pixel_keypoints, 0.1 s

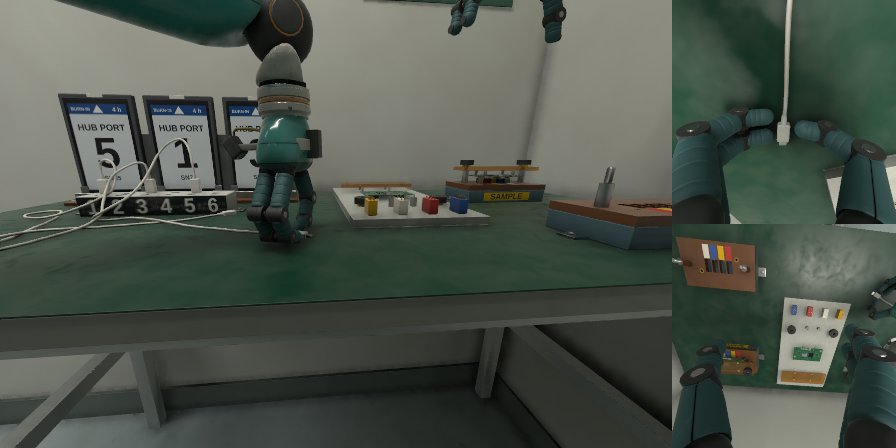R 231 -266 333, 0 97 26, -97 6 -23, 126, tips 0 -75 146, 12 74 147, -12 74 147. L -56 18 331, 2 97 26, 27 -25 93, 21, tips 0 19 129, 12 -18 130, -12 -19 130. Base. Camera 103, 0 -97 -26

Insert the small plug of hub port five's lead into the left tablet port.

R690090501 L449382504462518497450530510t500499501i500501502m500502501 B500500500
